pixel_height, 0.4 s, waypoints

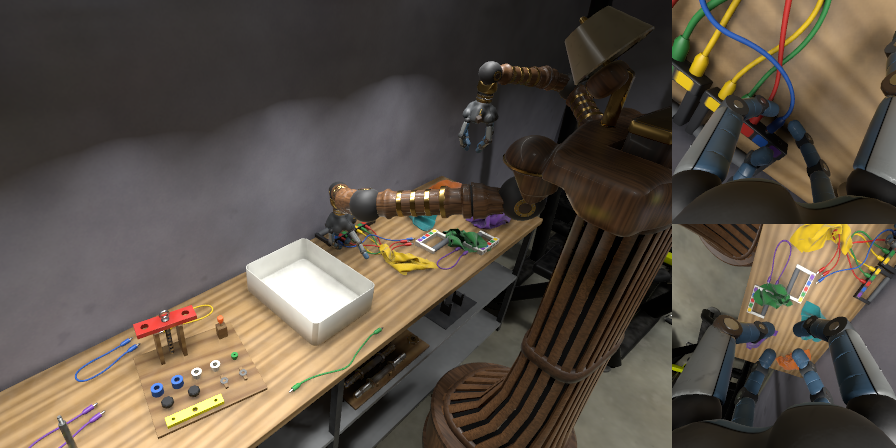R 582 683 1676, 0 100 0, -41 0 91, 44, tips 0 -32 178, 31 0 179, 0 31 178, -32 0 179. L 89 1151 1627, 12 99 12, 67 1 -74, 163, tips 0 148 155, 24 1 177, 0 -34 132, -20 2 177. Base. Camera 1170, 3 54 84, 100 -5 0

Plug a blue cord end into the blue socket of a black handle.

R472145486501500499501t500500500i500500500m500500500r500500500 L342243020499496501501t500500500i494499502m500500500r500499501 B500500500
